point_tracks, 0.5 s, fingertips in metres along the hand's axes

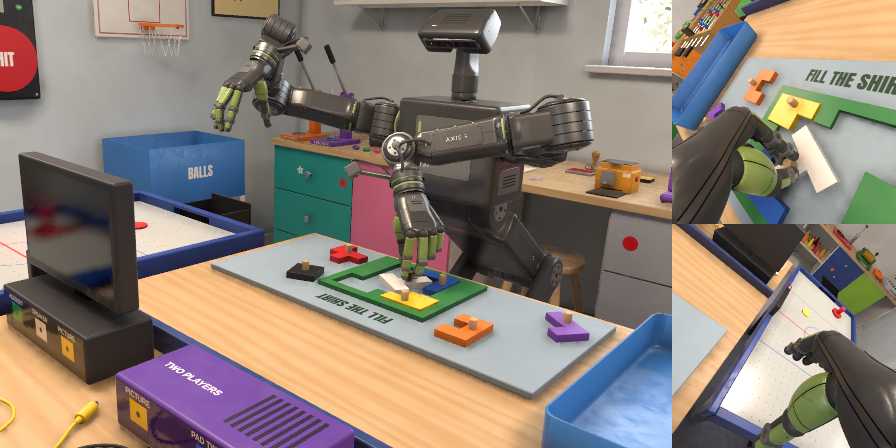R -193 -218 1398, -3 96 27, -67 18 -72, 96, tips 15 -12 123, 21 106 124, 4 106 125, -13 107 122, -28 104 102. L 131 83 1163, -3 96 27, -26 -27 93, 6, tips 15 -36 125, 24 -54 127, 6 -58 126, -10 -40 66, -22 -39 59. Base. Camera 436, 4 -96 -27
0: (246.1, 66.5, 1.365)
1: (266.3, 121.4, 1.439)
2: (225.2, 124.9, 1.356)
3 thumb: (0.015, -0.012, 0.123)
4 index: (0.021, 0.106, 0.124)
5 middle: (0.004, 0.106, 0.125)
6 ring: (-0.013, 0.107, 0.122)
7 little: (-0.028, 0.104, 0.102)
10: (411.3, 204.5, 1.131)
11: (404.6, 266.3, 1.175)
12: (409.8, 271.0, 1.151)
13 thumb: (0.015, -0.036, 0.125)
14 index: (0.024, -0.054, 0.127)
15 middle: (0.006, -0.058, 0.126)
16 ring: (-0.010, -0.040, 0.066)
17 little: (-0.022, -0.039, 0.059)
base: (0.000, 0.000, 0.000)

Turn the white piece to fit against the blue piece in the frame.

0: (246.1, 66.6, 1.365)
1: (266.3, 121.4, 1.439)
2: (225.1, 125.0, 1.356)
10: (411.4, 196.9, 1.126)
11: (405.3, 259.7, 1.168)
12: (409.3, 263.3, 1.150)
13 thumb: (0.016, -0.043, 0.123)
14 index: (0.024, -0.051, 0.125)
15 middle: (0.006, -0.053, 0.125)
16 ring: (-0.010, -0.041, 0.062)
17 little: (-0.021, -0.039, 0.056)
